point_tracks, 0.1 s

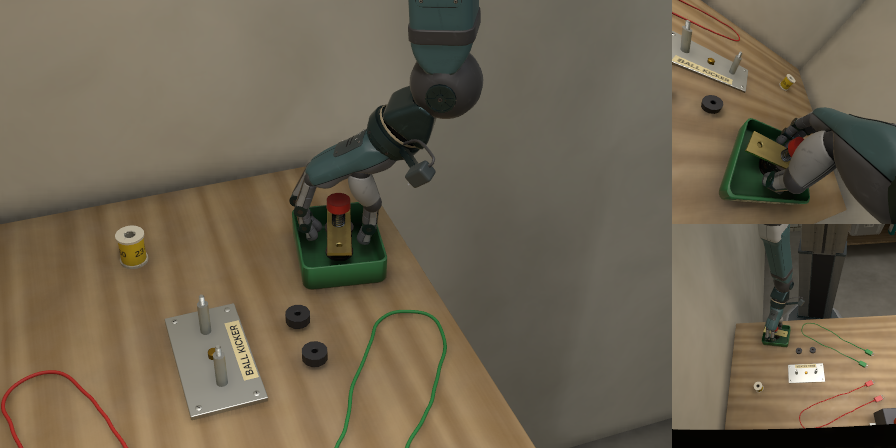R 3 7 1086, 0 79 61, -97 -15 21, 46, tips 15 16 125, 24 77 125, 7 77 126. Base. Camera 1567, -1 -79 -61
0: (336.9, 144.3, 1.013)
1: (363.9, 233.4, 1.079)
2: (310.7, 224.9, 1.093)
3: (0.015, 0.016, 0.125)
4: (0.024, 0.077, 0.125)
5: (0.007, 0.077, 0.126)
base: (0.000, 0.000, 0.000)

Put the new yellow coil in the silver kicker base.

0: (336.8, 129.8, 1.002)
1: (363.8, 220.8, 1.068)
2: (310.6, 212.5, 1.081)
3: (0.015, 0.017, 0.125)
4: (0.024, 0.078, 0.125)
5: (0.007, 0.077, 0.125)
